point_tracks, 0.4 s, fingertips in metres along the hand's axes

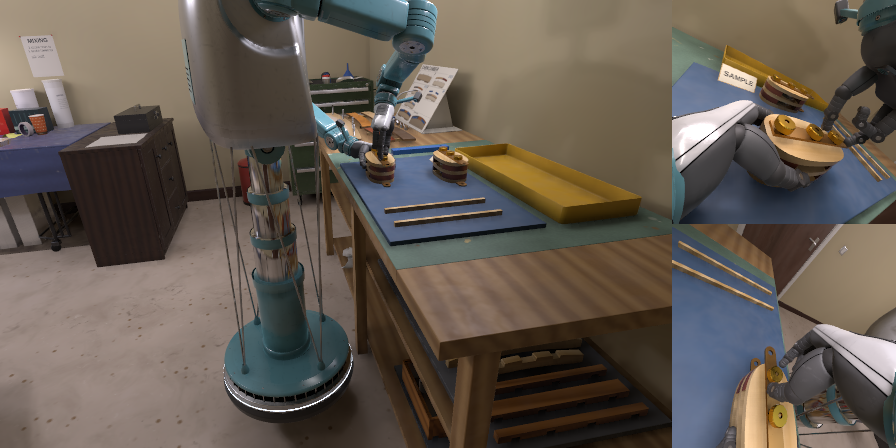R 137 -205 1181, 5 91 42, -42 40 -82, 18, tips 15 24 124, 15 70 126, 7 44 74. L 131 -183 1269, 12 67 -74, -99 4 -13, 70, tips 16 -4 125, 22 -91 125, 5 -88 125. Base. Camera 1266, -5 -91 -41
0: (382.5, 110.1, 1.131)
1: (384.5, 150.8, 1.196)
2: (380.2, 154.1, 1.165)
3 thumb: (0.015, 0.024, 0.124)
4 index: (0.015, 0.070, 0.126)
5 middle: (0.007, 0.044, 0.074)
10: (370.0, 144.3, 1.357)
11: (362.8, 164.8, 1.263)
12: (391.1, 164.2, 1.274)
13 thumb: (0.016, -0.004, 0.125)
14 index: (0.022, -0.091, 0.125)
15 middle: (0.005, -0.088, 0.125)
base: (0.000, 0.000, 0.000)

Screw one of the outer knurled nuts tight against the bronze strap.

0: (382.7, 111.8, 1.131)
1: (382.3, 152.4, 1.198)
2: (382.8, 155.8, 1.164)
5 middle: (0.006, 0.044, 0.074)
10: (370.1, 144.5, 1.357)
11: (365.2, 164.9, 1.264)
12: (388.7, 164.7, 1.274)
13 thumb: (0.020, -0.027, 0.124)
14 index: (0.022, -0.073, 0.125)
15 middle: (0.002, -0.085, 0.125)
